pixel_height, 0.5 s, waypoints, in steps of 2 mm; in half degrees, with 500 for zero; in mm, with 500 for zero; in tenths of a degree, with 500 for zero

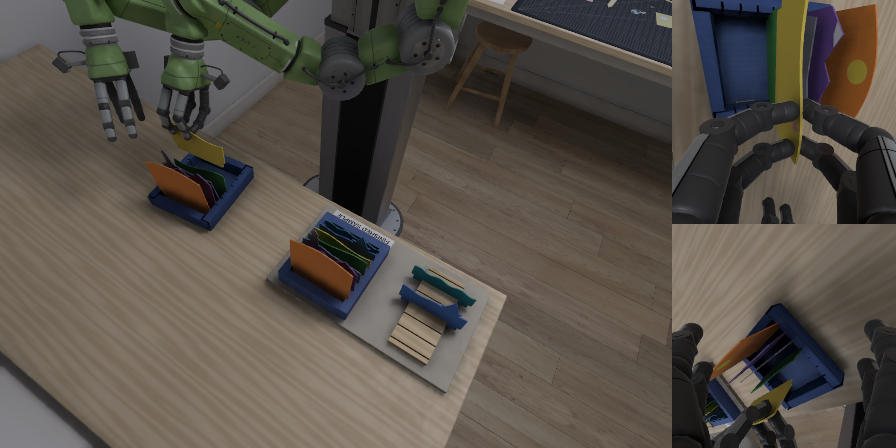R -392 595 638, 12 88 -45, -27 47 84, 126, tips 19 -74 147, 18 74 147, -18 74 147, -18 -74 147. L -276 604 642, -16 92 -35, -39 -39 -83, 0, tips 18 17 146, 18 4 139, -18 3 141, -18 16 147. Base. Camera 1574, 5 82 56, 100 -6 0

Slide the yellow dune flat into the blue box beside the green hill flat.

R126123489500500500500t500500500i500500500m500500500r500499500 L192151451504498497500t500495498i500504498m500502500r500496499 B500500500
